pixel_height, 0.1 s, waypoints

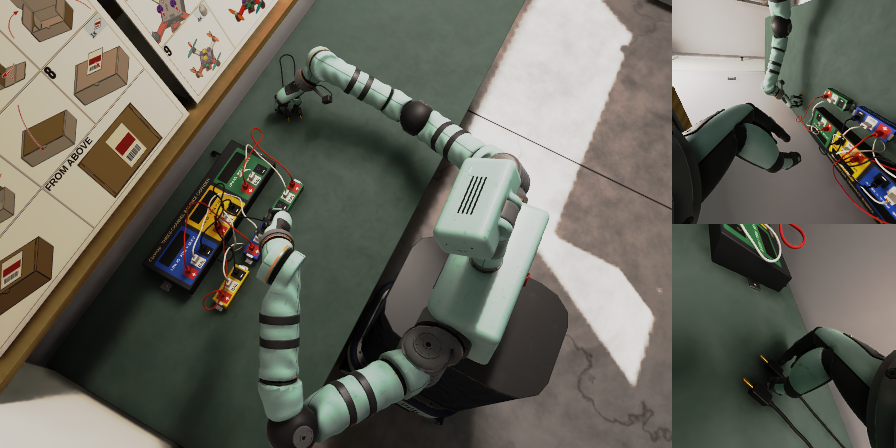R -38 1320 876, -1 100 0, -98 -1 -22, 13, tips 12 22 104, 13 57 105, 5 36 62. L -70 1041 409, -56 77 30, -47 0 -88, 10, tips 12 -24 104, 12 -56 106, 6 -37 62. Base. Camera 1333, 7 93 37, 100 -8 0

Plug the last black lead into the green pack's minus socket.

R286110012500500500499t500500500i500499500m500500500 L262225292500500500499t500501500i500500500m500500499 B500500500
